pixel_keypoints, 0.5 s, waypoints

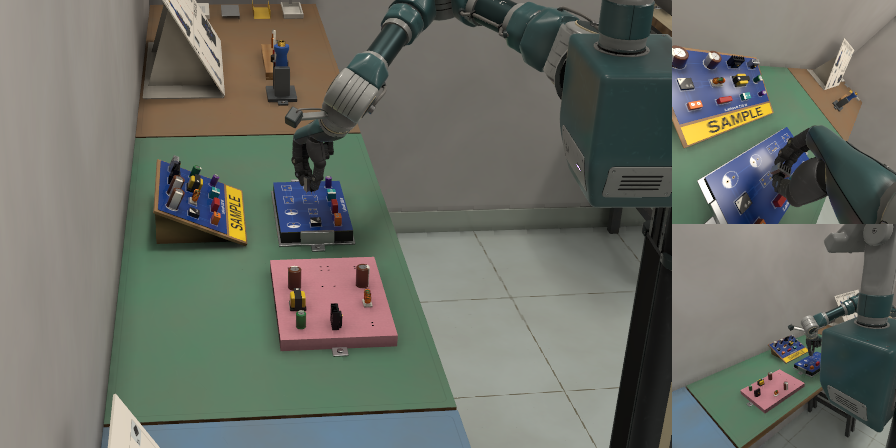R -46 -80 2039, -2 89 45, -53 -39 75, 11, tips 15 34 124, 23 59 125, 6 60 125, -10 42 56, -22 41 51. Base. Camera 954, 3 -89 -46

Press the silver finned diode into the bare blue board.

R459320531464410534454408525t502520492i498489496m499491496r500500500l500500500 B500500500
